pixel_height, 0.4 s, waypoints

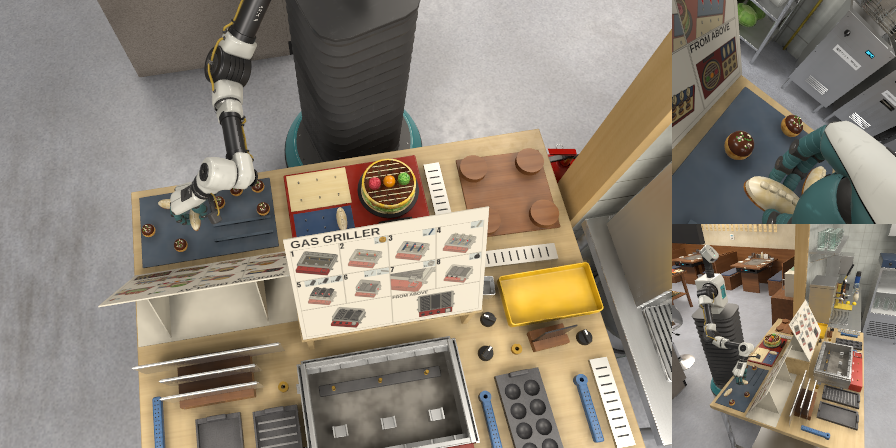R -408 1464 606, 0 100 0, -99 0 -15, 21, tips 15 27 125, 24 63 126, 6 64 125, -10 42 56, -22 42 51. Base. Camera 1538, -2 93 37, 100 2 0

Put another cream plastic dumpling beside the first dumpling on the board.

R249217071500502499486t502516496i498491498m500494498r500499500l500500500 B500500500
